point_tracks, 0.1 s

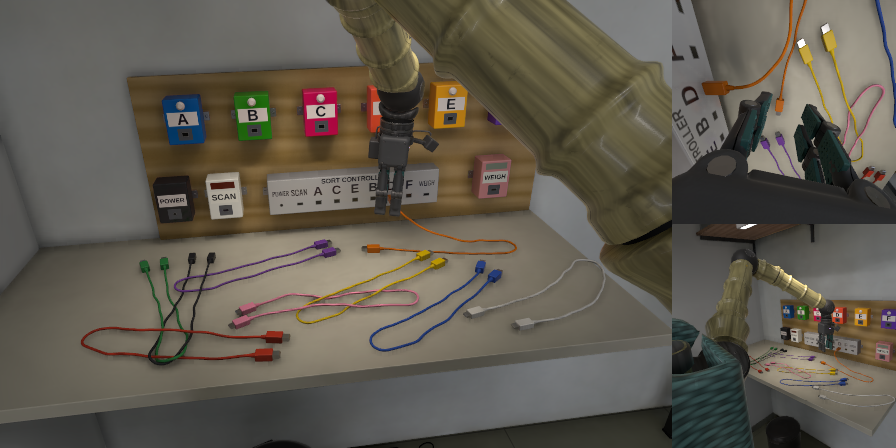R 109 -46 1002, -5 89 45, -16 44 -88, 42. Base. Camera 527, -3 -90 -44
0: (393.7, 144.6, 0.948)
1: (388.6, 194.7, 1.029)
2: (386.7, 206.7, 0.975)
base: (0.000, 0.000, 0.000)

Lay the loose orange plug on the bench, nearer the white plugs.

0: (390.2, 142.7, 0.969)
1: (384.2, 192.1, 1.050)
2: (385.6, 203.9, 0.995)
